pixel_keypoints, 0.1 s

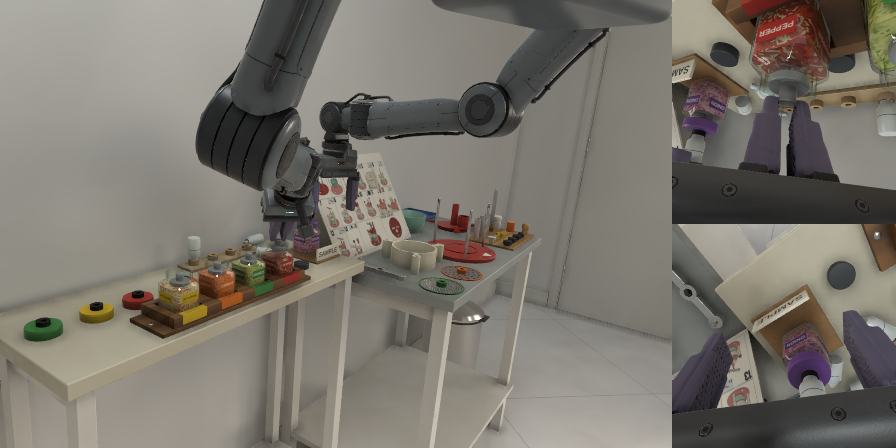R -9 -42 1224, -7 97 24, -84 7 -53, 94. L -122 19 1085, -27 58 77, -94 0 -33, 12. Base. Camera 1220, 7 -97 -24

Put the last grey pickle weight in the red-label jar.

R499397500 L453467502437518504446518500 B500500500
